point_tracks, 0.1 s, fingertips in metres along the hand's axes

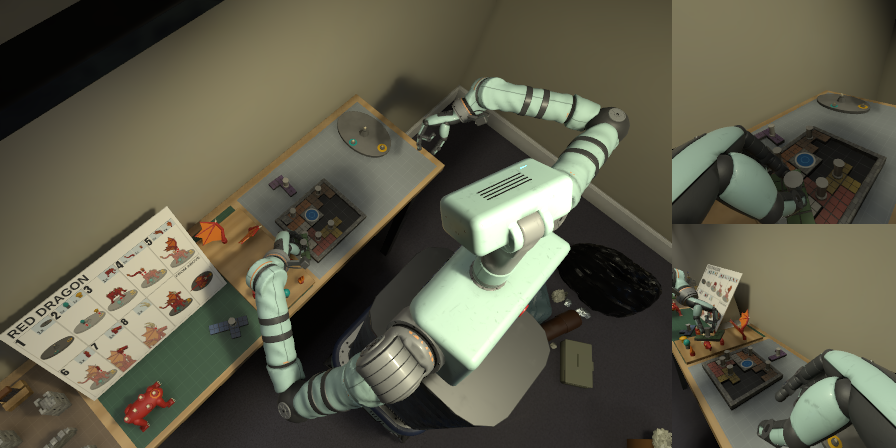R 240 -200 1247, -24 85 47, -94 -32 8, 13, tips 13 21 105, 13 58 106, 5 37 62. L -88 50 1225, 54 10 84, 39 85 -35, 4, tips 13 -27 104, 13 -49 105, 5 -38 54. Base. Camera 1265, 6 -40 -91
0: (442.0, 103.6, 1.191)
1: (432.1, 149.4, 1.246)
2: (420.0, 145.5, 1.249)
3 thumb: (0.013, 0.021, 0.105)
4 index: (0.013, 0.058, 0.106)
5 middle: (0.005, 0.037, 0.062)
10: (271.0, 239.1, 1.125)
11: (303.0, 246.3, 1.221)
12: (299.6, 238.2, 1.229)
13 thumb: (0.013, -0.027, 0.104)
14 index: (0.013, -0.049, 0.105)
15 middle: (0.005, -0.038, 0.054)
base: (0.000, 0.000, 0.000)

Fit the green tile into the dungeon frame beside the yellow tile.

0: (442.1, 103.6, 1.191)
1: (432.1, 149.4, 1.246)
2: (420.0, 145.5, 1.249)
5 middle: (0.006, 0.036, 0.062)
10: (286.0, 218.3, 1.149)
11: (317.0, 233.7, 1.237)
12: (316.2, 226.7, 1.244)
13 thumb: (0.014, -0.033, 0.102)
14 index: (0.014, -0.042, 0.103)
15 middle: (0.005, -0.038, 0.053)
